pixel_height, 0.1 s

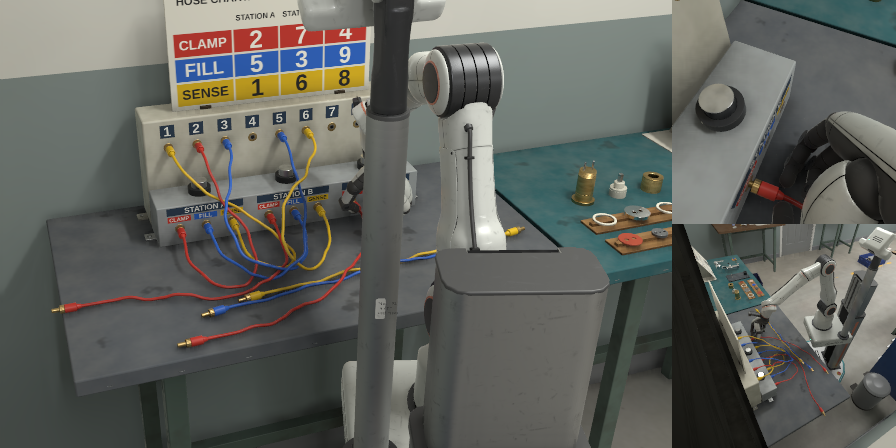R 65 902 1650, -53 83 17, 83 46 30, 6, tips 23 48 153, 28 88 157, 9 62 99, -14 59 87, -30 56 79. Base. Camera 926, 1 49 87, 100 -2 0

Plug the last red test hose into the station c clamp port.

R357215025500500500496t501503501i497496500m500500506r500497507l500499506 B500500500
